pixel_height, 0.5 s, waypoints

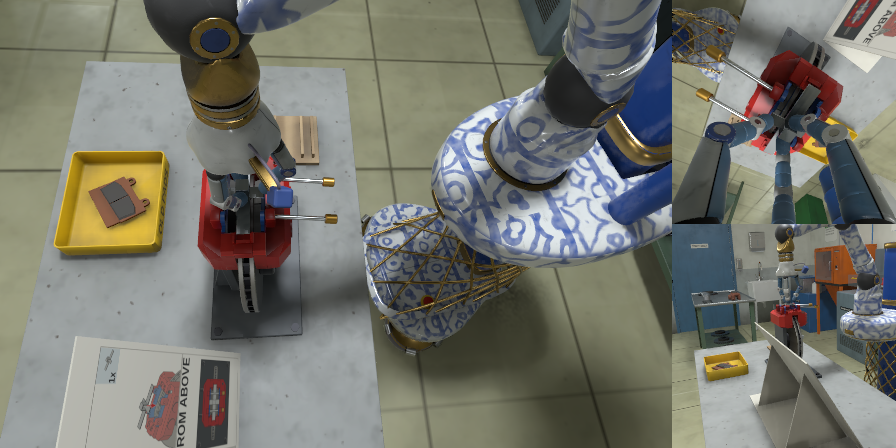R -63 448 245, 2 100 0, -100 2 -7, 20, tips 0 -22 147, 14 7 148, -14 7 148. Base. Camera 754, 10 91 40, 99 -11 0

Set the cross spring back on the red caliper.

R246191288500500499485i496499498m505499499 B500500500
